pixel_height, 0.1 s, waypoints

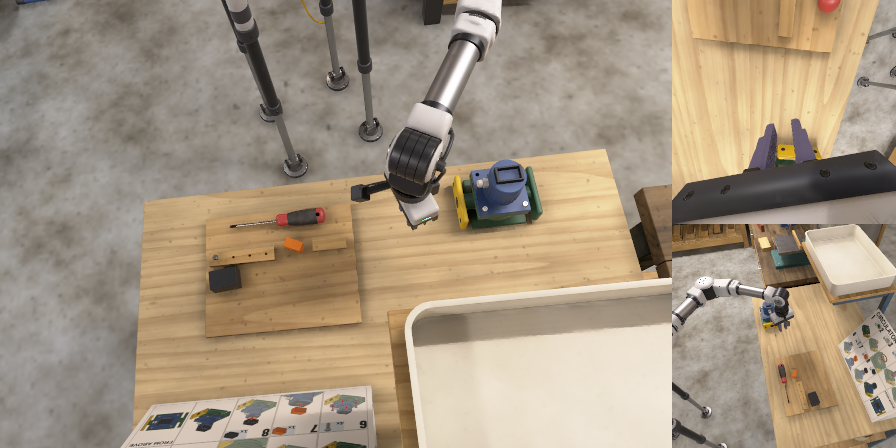R 51 874 327, 1 100 -1, -40 1 92, 22. Base. Camera 995, -9 94 33, 100 9 0

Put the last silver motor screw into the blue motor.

R368218120500528500500 B500500500
